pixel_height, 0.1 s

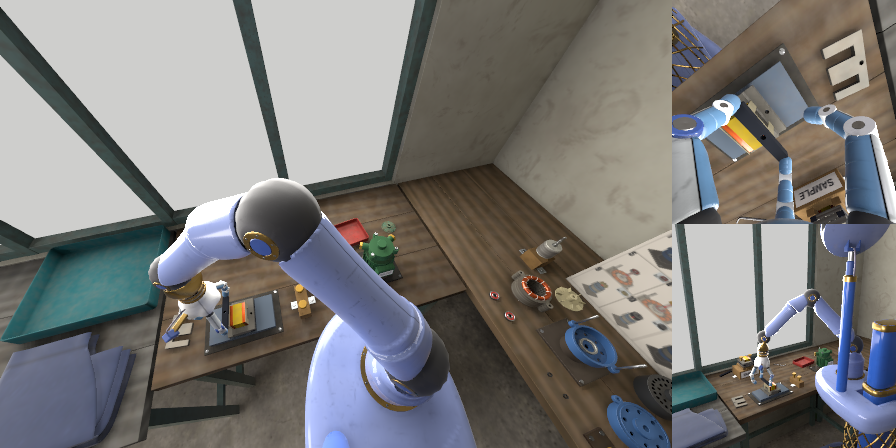R -345 657 192, -10 99 -3, -68 -4 73, 87, tips 0 -62 146, 29 17 145, -50 32 146. Base. Camera 755, 0 79 61, 100 0 0

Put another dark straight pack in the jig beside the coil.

R210318079500498501485t501513500i501500499m512483499 B500500500
